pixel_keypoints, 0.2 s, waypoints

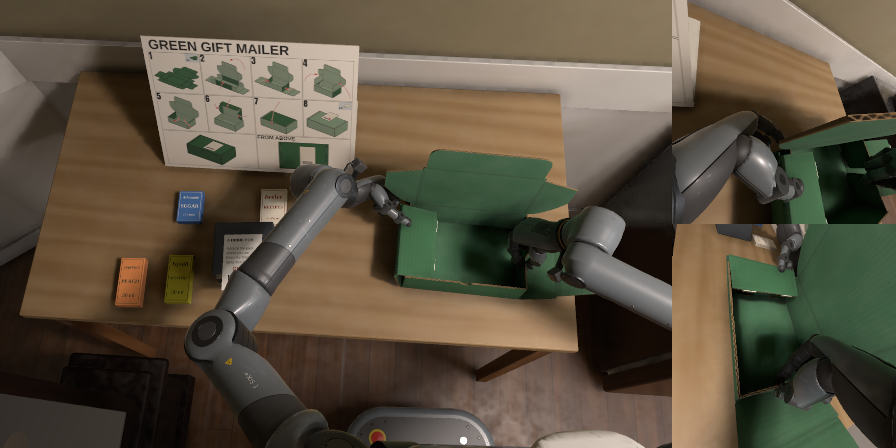R 376 75 1200, 11 58 81, -64 -58 51, 0, tips 16 40 123, 24 51 123, 6 45 64, -14 42 54. L 144 -24 1231, 79 60 15, -24 52 -82, 29, tips 20 -13 124, 26 -74 125, 6 -44 72, -13 -41 63. Base. Camera 1213, -2 -35 -94

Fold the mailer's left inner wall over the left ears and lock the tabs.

R696508500690560503682551502t510519492i499489494m500500500r500500502 L523429504567488510570477498t499481497i499516496m500500497r500500497 B500500500
